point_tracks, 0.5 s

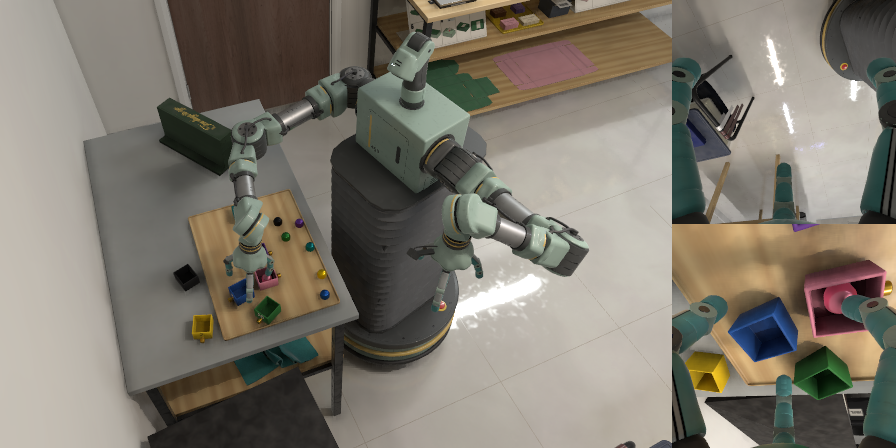R -245 160 1667, -13 68 73, 91 37 -19, 106, tips 0 -61 147, 53 31 147, -53 30 147. L 254 126 1377, -1 62 79, -62 -62 48, 142, tips 0 82 147, 71 -41 147, -71 -41 147. Base. Camera 1467, 1 -62 -79
0: (249.0, 252.5, 1.580)
1: (228.4, 271.1, 1.679)
2: (268.0, 288.6, 1.655)
3: (0.000, -0.061, 0.147)
4: (0.053, 0.031, 0.147)
5: (-0.053, 0.030, 0.147)
10: (452.7, 246.8, 1.283)
11: (420.1, 254.4, 1.416)
12: (469.5, 300.8, 1.339)
13: (0.000, 0.082, 0.147)
14: (0.071, -0.041, 0.147)
15: (-0.071, -0.041, 0.147)
base: (0.000, 0.000, 0.000)

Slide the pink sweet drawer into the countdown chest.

0: (259.7, 245.2, 1.579)
1: (241.4, 261.7, 1.686)
2: (278.5, 282.1, 1.653)
4: (0.053, 0.030, 0.147)
10: (452.8, 246.7, 1.283)
11: (420.2, 254.3, 1.416)
12: (469.7, 300.7, 1.339)
